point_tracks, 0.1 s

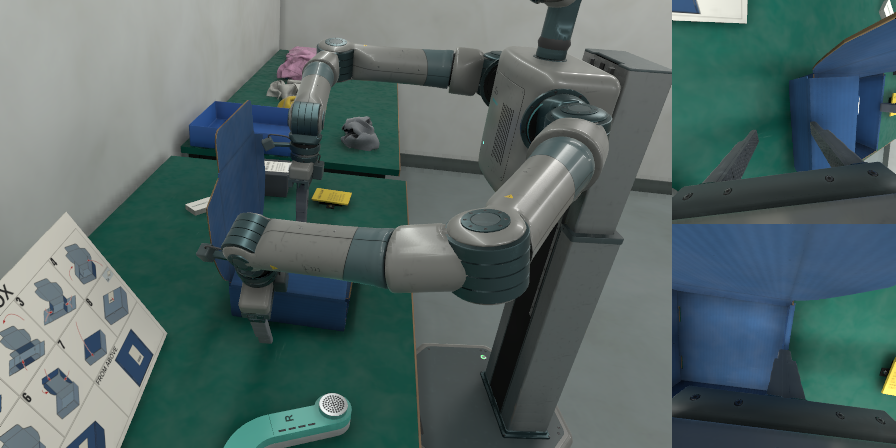R -85 -7 1272, -8 87 49, 13 -48 87, 0. L -127 166 994, 0 54 84, 7 -84 54, 96. Base. Camera 715, 8 -87 -48
0: (302.4, 175.2, 1.213)
1: (299.4, 222.2, 1.263)
2: (300.9, 218.3, 1.281)
10: (261.1, 282.3, 0.893)
11: (272.8, 282.9, 1.025)
12: (264.1, 339.5, 0.963)
base: (0.000, 0.000, 0.000)

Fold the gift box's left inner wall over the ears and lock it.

0: (301.9, 179.1, 1.219)
1: (298.9, 225.7, 1.269)
2: (300.5, 221.8, 1.286)
10: (264.4, 270.0, 0.916)
11: (276.3, 274.7, 1.043)
12: (266.2, 320.9, 0.993)
